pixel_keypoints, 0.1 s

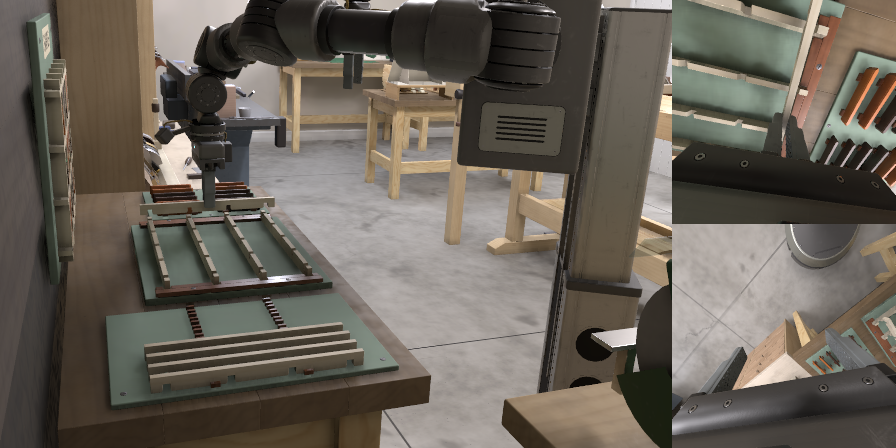R 39 -328 1616, -4 95 30, -21 29 -93, 110. L -247 -46 1372, -3 95 30, -32 -29 90, 7. Camera 437, 4 -95 -30

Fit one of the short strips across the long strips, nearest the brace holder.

R518205499521281499511290499 L370377507371466505373470509
